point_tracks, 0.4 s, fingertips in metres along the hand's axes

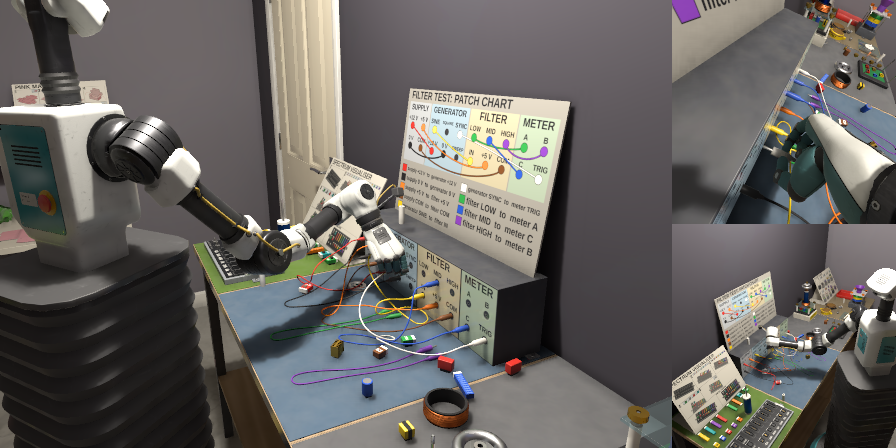R 161 125 1315, 25 79 55, 40 44 -81, 1, tips 18 35 106, 19 56 108, 7 45 63, -10 43 56, -22 42 51. Base. Camera 637, -3 -95 -32
0: (388.1, 235.0, 1.249)
1: (395.1, 269.1, 1.323)
2: (399.0, 273.2, 1.307)
3 thumb: (0.018, 0.035, 0.106)
4 index: (0.019, 0.056, 0.108)
5 middle: (0.007, 0.045, 0.063)
6 ring: (-0.010, 0.043, 0.056)
7 little: (-0.022, 0.042, 0.051)
base: (0.000, 0.000, 0.000)

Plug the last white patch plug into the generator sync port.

0: (390.4, 234.2, 1.251)
1: (397.0, 268.3, 1.326)
2: (400.9, 272.3, 1.310)
3 thumb: (0.019, 0.044, 0.102)
4 index: (0.021, 0.047, 0.103)
6 ring: (-0.010, 0.044, 0.055)
7 little: (-0.022, 0.042, 0.050)
